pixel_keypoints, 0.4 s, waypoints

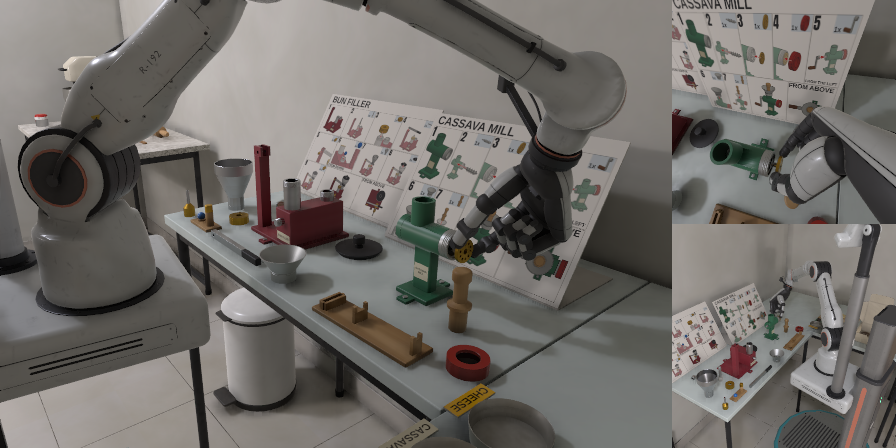R 214 31 825, -65 64 41, 70 28 66, 18, tips 21 40 176, 22 93 178, 9 64 89, -15 61 80, -31 59 72. Base. Camera 435, 0 -94 -35

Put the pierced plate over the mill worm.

R693454502629525509636530497t501512497i502489497m500500500r500501500l501500500 B500500500
